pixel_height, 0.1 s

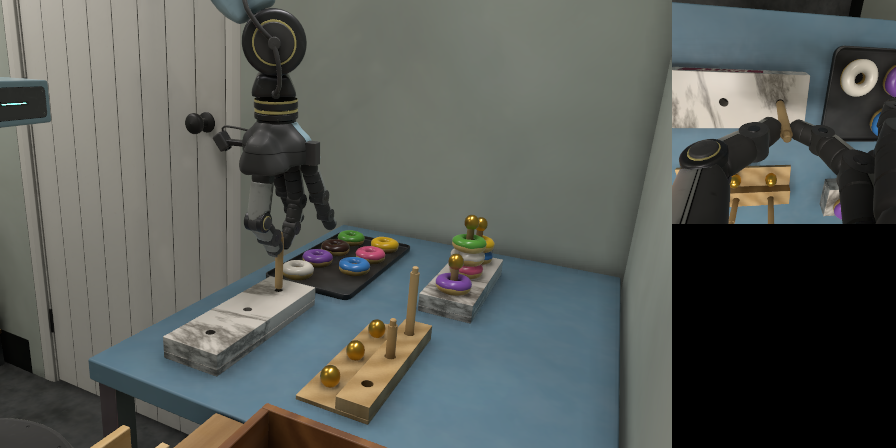R -71 253 767, 3 100 9, 45 -9 89, 5, tips 0 -14 175, 30 103 173, 0 15 177, -30 103 173. Camera 367, 1 28 96, 100 -5 0

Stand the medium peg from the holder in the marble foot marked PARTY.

R278243106500500500495t500524488i500506496m500463479r500506496
